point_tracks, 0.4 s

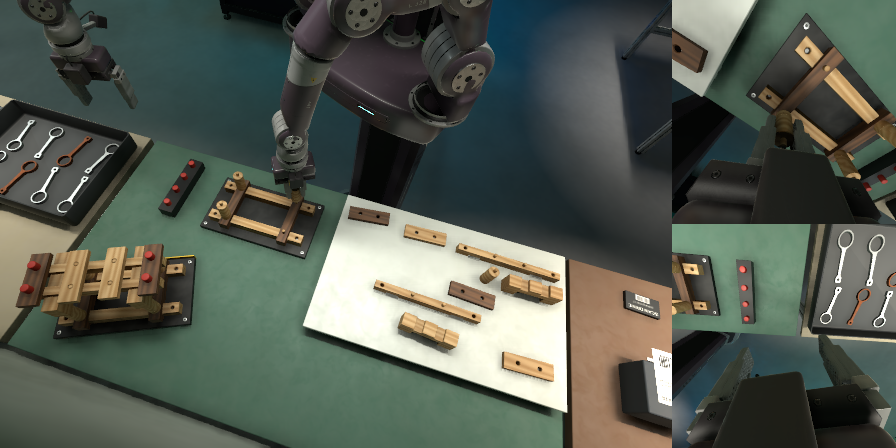R -521 -286 798, -5 47 88, -100 -6 -3, 94. L -104 -85 894, -5 47 88, -97 17 -15, 25. Base. Camera 819, 5 -47 -88
0: (76.6, 51.0, 0.693)
1: (133.2, 100.1, 0.800)
2: (82.8, 96.7, 0.797)
10: (291.8, 160.6, 0.789)
11: (285.8, 191.3, 0.891)
12: (303.1, 188.6, 0.898)
base: (0.000, 0.000, 0.000)

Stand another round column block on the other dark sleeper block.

0: (76.6, 51.1, 0.693)
1: (133.2, 100.2, 0.800)
2: (82.8, 96.7, 0.797)
10: (292.3, 163.8, 0.803)
11: (287.8, 193.9, 0.905)
12: (301.8, 191.6, 0.911)
base: (0.000, 0.000, -0.001)
